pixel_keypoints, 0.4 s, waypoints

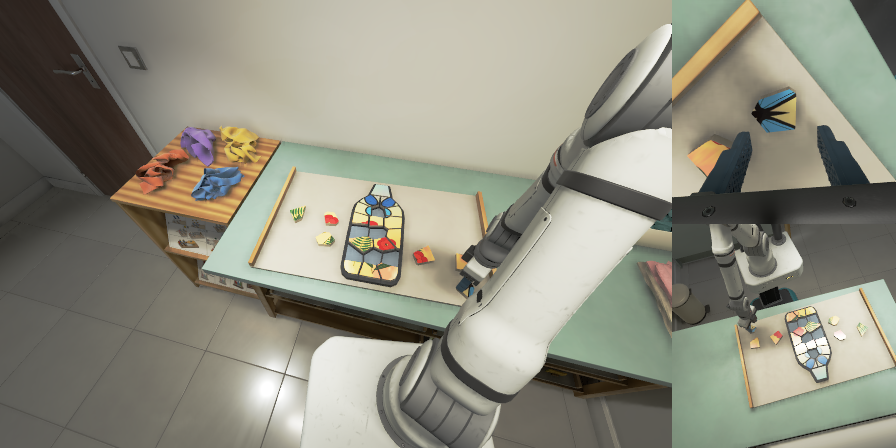R 364 154 733, 0 62 79, -74 53 -42, 57. Base. Camera 739, 0 -62 -79

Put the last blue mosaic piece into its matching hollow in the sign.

R655553507643574504626598508 B500500500
